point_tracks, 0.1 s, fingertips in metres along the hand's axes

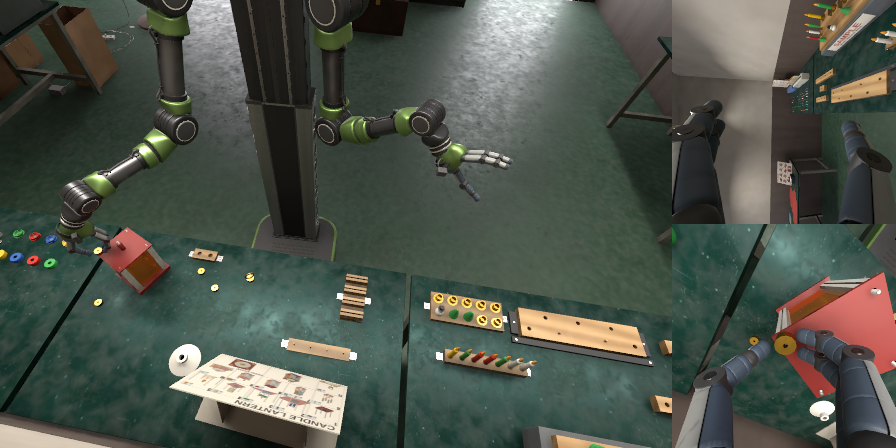R -786 84 1129, -3 58 81, 87 -39 31, 29, tips 0 -24 146, 12 22 146, -12 22 147. L 405 -114 912, 79 57 -21, -14 50 85, 126, tips 0 75 145, 12 -74 147, -12 -74 147. Base. Camera 1176, 3 -58 -81
0: (73.9, 227.6, 1.032)
1: (87.0, 251.7, 1.122)
2: (103.3, 245.5, 1.137)
3 thumb: (0.000, -0.024, 0.146)
4 index: (0.012, 0.022, 0.146)
5 middle: (-0.012, 0.022, 0.147)
10: (449.0, 155.9, 0.937)
11: (474.7, 195.7, 0.974)
12: (503.4, 162.0, 0.850)
13 thumb: (0.000, 0.075, 0.145)
14 index: (0.012, -0.074, 0.147)
15 middle: (-0.012, -0.074, 0.147)
base: (0.000, 0.000, 0.000)

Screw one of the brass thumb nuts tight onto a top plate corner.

0: (73.8, 227.5, 1.032)
1: (88.5, 251.0, 1.123)
2: (101.6, 246.0, 1.135)
3 thumb: (0.000, -0.019, 0.146)
4 index: (0.012, 0.019, 0.146)
5 middle: (-0.012, 0.018, 0.147)
10: (448.9, 155.7, 0.937)
11: (474.6, 195.6, 0.974)
12: (503.4, 161.8, 0.850)
